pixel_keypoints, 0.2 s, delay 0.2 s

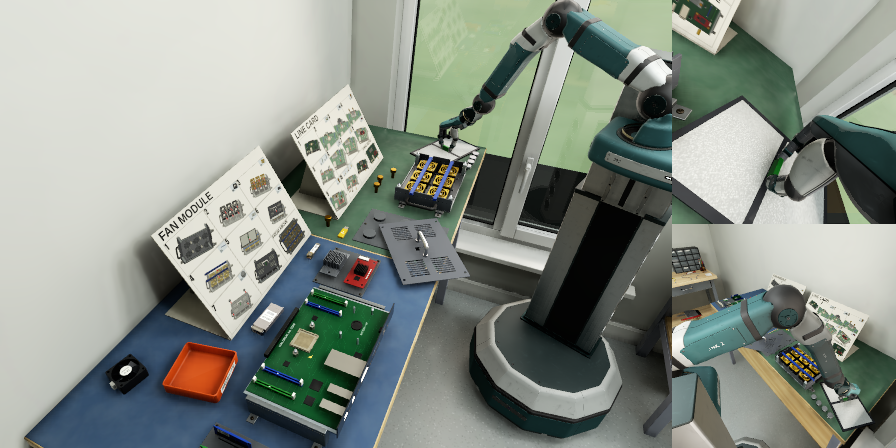R 426 -301 1716, 0 78 62, -63 -48 61, 13, tips 15 26 124, 16 64 126, 7 45 63. Base. Camera 832, 0 -79 -62

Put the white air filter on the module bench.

R613339501613386498604380503t500493500i500508500m500500503 B500500500
